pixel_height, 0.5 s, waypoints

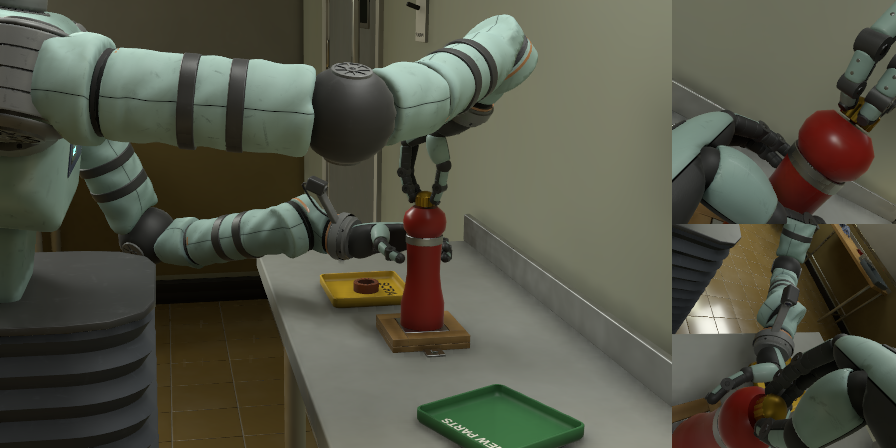R 112 238 1181, 1 100 0, -68 1 73, 17, tips 12 23 104, 20 52 105, 5 54 105. L 110 317 1188, 42 12 -90, -91 0 -42, 54, tips 13 -6 105, 20 -73 106, 5 -72 105. Base. Camera 428, 0 23 97, 100 0 0

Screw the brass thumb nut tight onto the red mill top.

R424194190500615500485t502516496i499494498m500493497 L420253111500500500501t500500500i500500500m500500500 B500500500
